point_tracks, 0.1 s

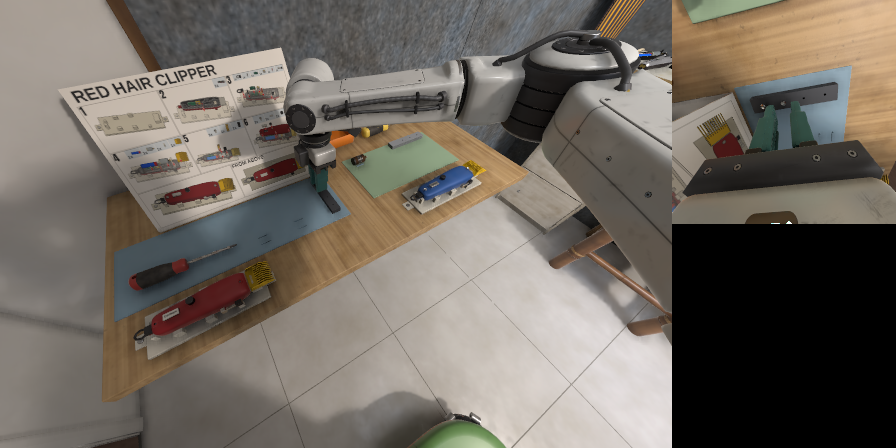R -44 -106 578, 0 58 81, 49 71 -50, 21. Base. Head -28 54. Camera 1303, 0 -58 -81
0: (314.7, 140.2, 0.481)
1: (314.3, 176.7, 0.589)
2: (321.6, 186.6, 0.568)
base: (0.000, 0.000, 0.000)
head: (-0.488, 0.950)

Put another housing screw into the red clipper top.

0: (314.0, 142.2, 0.483)
1: (314.0, 178.1, 0.591)
2: (321.2, 188.1, 0.570)
